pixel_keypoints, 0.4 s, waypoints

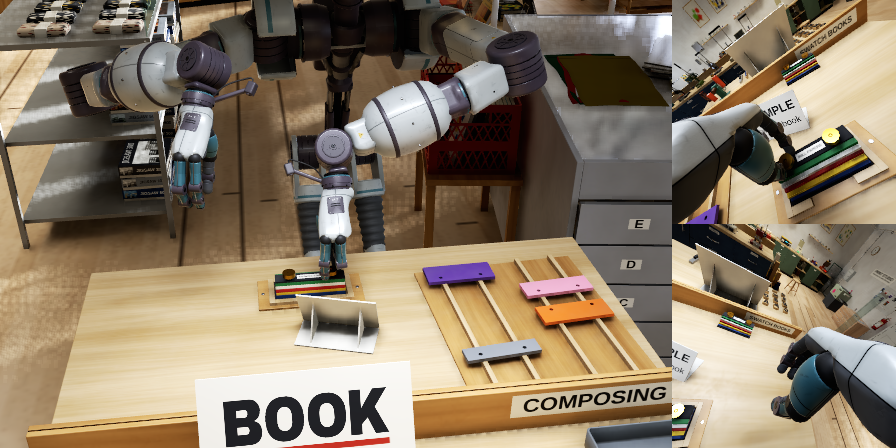R -269 -62 1604, 2 87 49, -28 48 -83, 42, tips 21 27 154, 34 89 155, 9 89 155. L -9 93 1730, 1 87 50, -12 -50 86, 0, tips 8 -44 153, 37 -73 155, 9 -55 87. Base. Camera 1022, -2 -86 -50

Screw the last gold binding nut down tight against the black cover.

R358369500371441501357464498t500500500i500500500m500500500 L494492501493559503495569499t501507500i498493500m500500500 B500500500
